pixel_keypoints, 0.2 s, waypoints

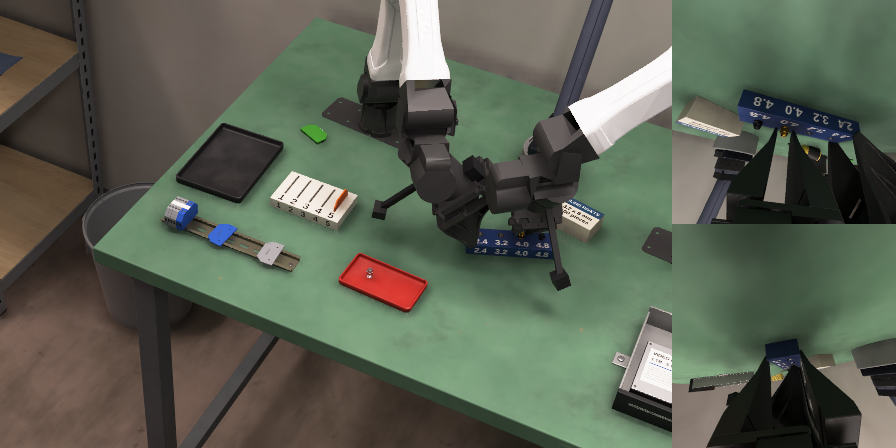R 207 14 1744, 66 57 49, 3 -67 74, 40. L 290 11 1744, -12 13 99, -99 3 -12, 18. Camera 1204, 6 -73 -68

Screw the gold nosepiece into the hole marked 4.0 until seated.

R583445500632529502630496498 L724490504675513497696504502
